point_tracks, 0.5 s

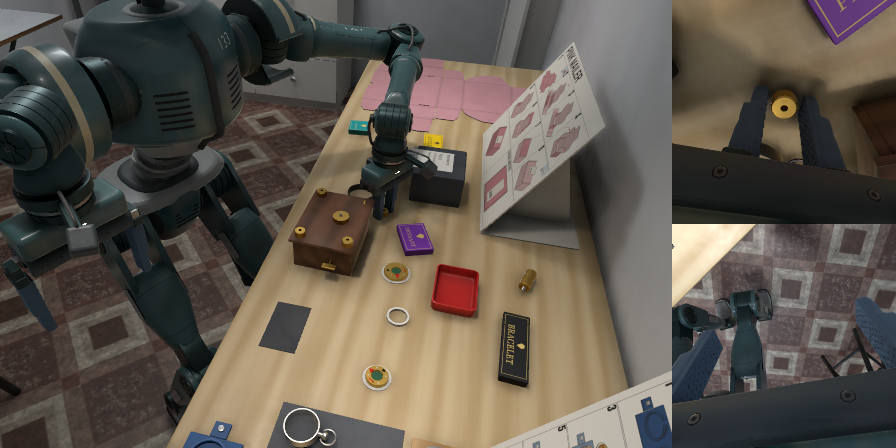R -279 75 575, -2 77 63, -64 48 -60, 110. L 100 -30 1038, -2 77 64, -71 44 -56, 26. Base. Camera 646, 2 -77 -63
0: (61.8, 205.4, 0.499)
1: (144.6, 257.9, 0.614)
2: (40.8, 320.4, 0.536)
10: (387.7, 160.6, 0.962)
11: (375.3, 213.7, 1.025)
12: (389.6, 204.4, 1.051)
base: (0.000, 0.000, 0.000)

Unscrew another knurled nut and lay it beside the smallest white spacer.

0: (61.8, 205.4, 0.499)
1: (144.6, 257.9, 0.614)
2: (40.8, 320.3, 0.536)
10: (388.0, 150.8, 0.948)
11: (374.7, 205.0, 1.012)
12: (391.6, 196.4, 1.036)
